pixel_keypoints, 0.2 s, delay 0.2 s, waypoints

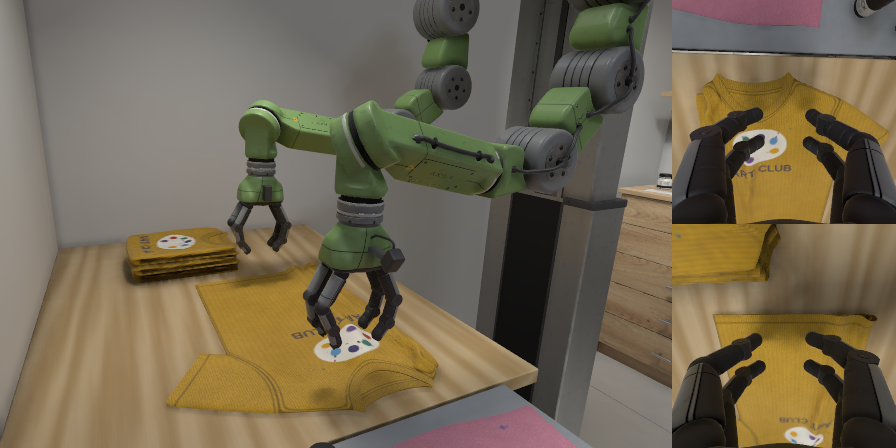R -165 43 947, -7 97 23, 89 -5 45, 47, tips 18 -31 146, 18 32 146, -18 31 146, -18 -31 147. L 20 141 598, -7 97 24, -89 5 -45, 47, tips 19 31 147, 18 -31 147, -18 -31 146, -18 32 147. Base. Camera 379, 3 -97 -26

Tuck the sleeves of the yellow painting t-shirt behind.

R408454486391538486420536484t500500500i500500500m500501500r500500500 L496541479468675479509665477t500500500i500499500m500500500r500500500 B500500500
